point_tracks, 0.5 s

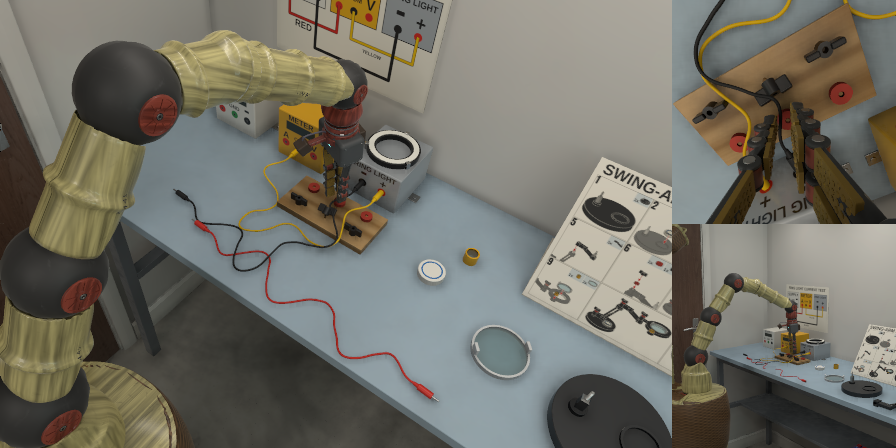R 5 -70 1117, -3 60 80, -49 -70 51, 14. Base. Camera 843, 9 -67 -74
0: (339.2, 149.4, 1.021)
1: (341.3, 195.2, 1.108)
2: (333.4, 184.5, 1.125)
base: (0.000, 0.000, 0.000)

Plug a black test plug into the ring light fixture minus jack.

0: (337.0, 158.4, 1.031)
1: (339.3, 203.1, 1.118)
2: (331.5, 192.3, 1.136)
